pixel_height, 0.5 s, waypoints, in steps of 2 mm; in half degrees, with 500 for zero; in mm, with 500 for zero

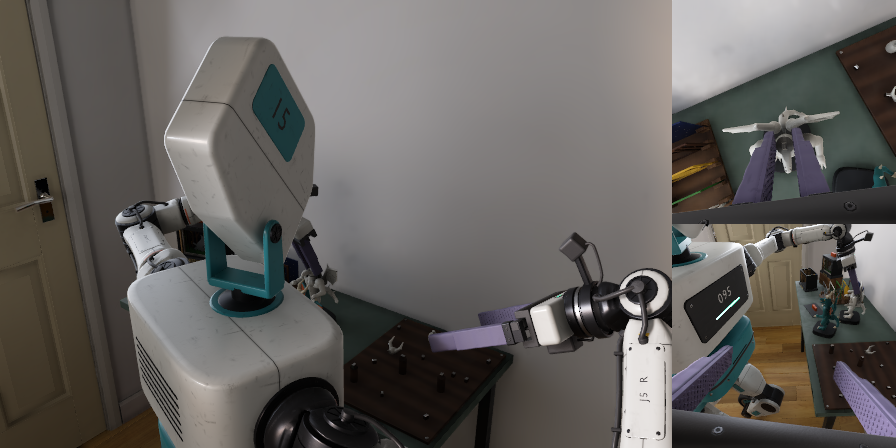R 182 461 739, -70 48 53, 67 18 72, 128. L -64 650 1343, 34 91 25, 58 1 -81, 21. Camera 1533, 0 37 93, 100 1 0

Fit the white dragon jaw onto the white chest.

R464330536 L310273434498500504479
